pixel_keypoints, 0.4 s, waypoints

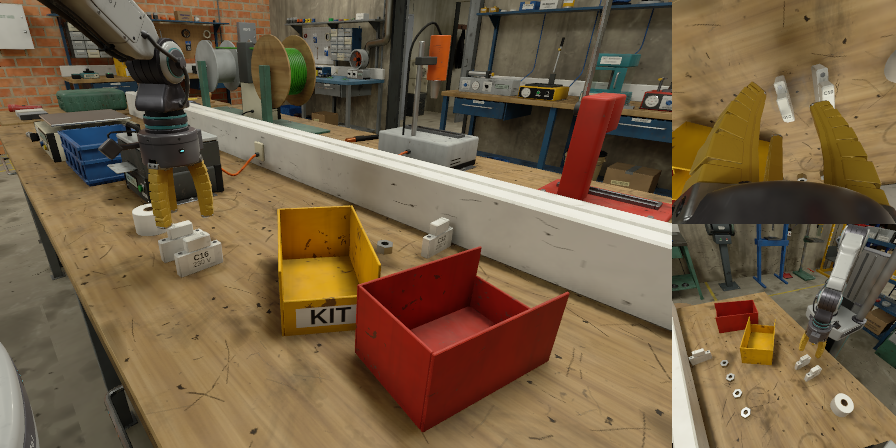R -267 -15 668, -1 91 41, -68 -31 66, 62. Camera 1260, 1 -91 -42

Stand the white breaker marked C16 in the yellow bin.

R350408525370518528352497521
